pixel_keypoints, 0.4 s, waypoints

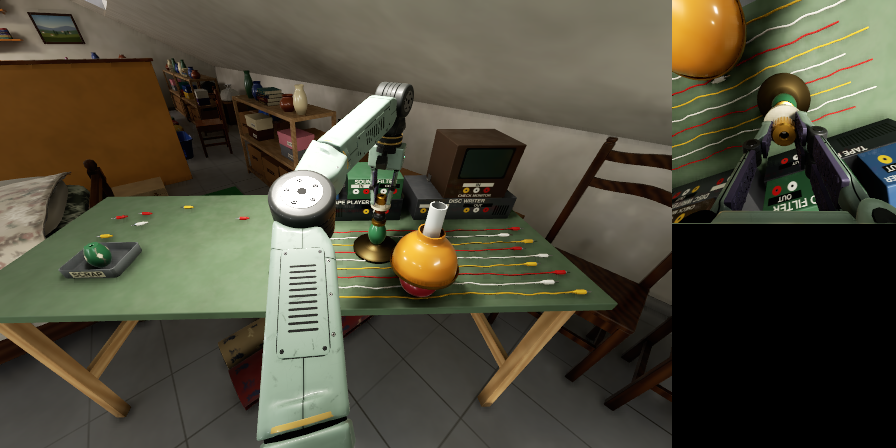R 128 -76 700, 0 82 58, -94 -20 28, 27. Base. Camera 1313, 0 -82 -58

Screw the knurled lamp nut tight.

R550396500555458509534458491 B500500500
